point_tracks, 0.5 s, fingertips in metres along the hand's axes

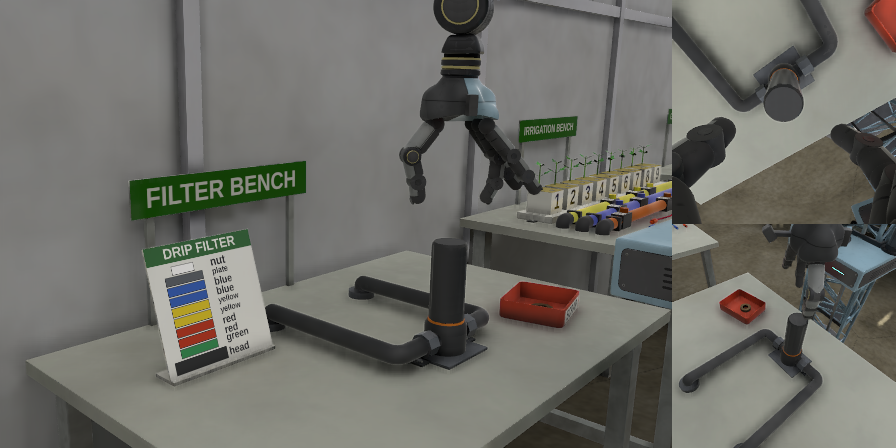R 186 -54 1082, -2 98 22, 99 -2 17, 91, tips 0 -58 176, 30 118 163, 0 56 178, -30 122 160. Camera 448, 1 -98 -21
0: (456.9, 112.6, 1.056)
1: (418.6, 189.5, 1.073)
2: (485.4, 188.9, 1.092)
3 thumb: (0.000, -0.058, 0.176)
4 index: (0.030, 0.118, 0.163)
5 middle: (0.000, 0.056, 0.178)
6 ring: (-0.030, 0.122, 0.160)

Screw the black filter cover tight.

0: (456.5, 105.9, 1.054)
1: (415.8, 183.3, 1.070)
2: (488.4, 182.3, 1.090)
3 thumb: (0.000, -0.063, 0.175)
4 index: (0.030, 0.125, 0.157)
5 middle: (0.000, 0.061, 0.178)
6 ring: (-0.030, 0.125, 0.156)
